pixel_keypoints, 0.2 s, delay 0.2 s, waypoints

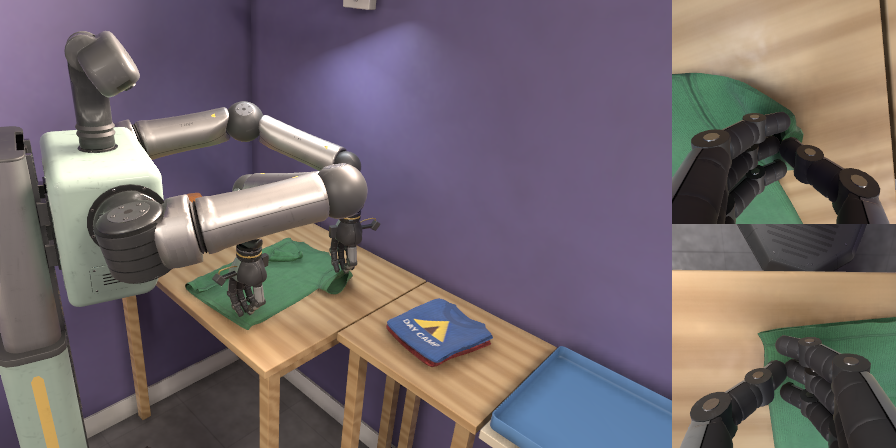R -216 206 1264, -8 89 45, -76 -35 55, 0, tips 0 -7 144, 23 3 146, 0 8 147, -23 2 146. L 26 119 1421, -6 90 43, 38 42 -82, 0, tips 0 6 142, 23 -5 144, 0 -11 146, -23 -3 144. Base. Camera 788, 6 -90 -43

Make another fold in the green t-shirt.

R416565497417629498410621501t500494501i500508501m500503500r500507501 L511505499510565500507560500t500496498i500500500m500506498r500500500 B500500500
